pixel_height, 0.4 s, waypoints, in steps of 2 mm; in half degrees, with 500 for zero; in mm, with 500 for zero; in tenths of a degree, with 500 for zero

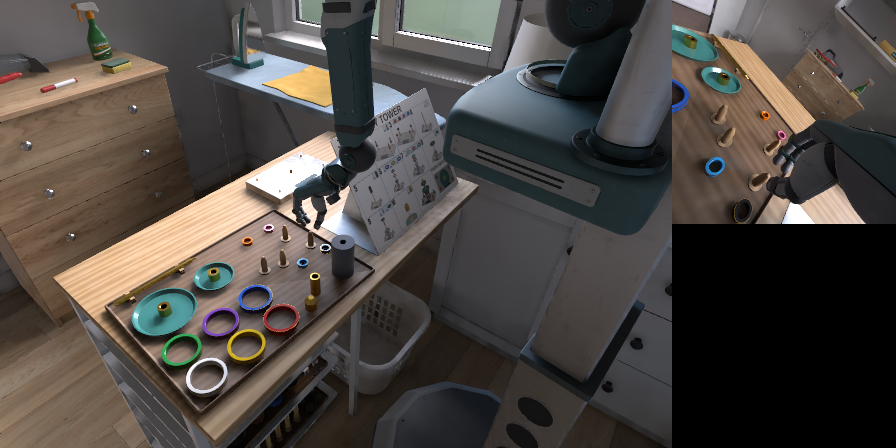R -63 633 828, 1 100 0, -86 1 51, 16, tips 16 31 124, 24 63 125, 6 62 126. Base. Camera 1534, 0 61 79, 100 0 0

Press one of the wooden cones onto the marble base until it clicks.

R310226443500500500501t500500500i500500500m500500500 B500500500
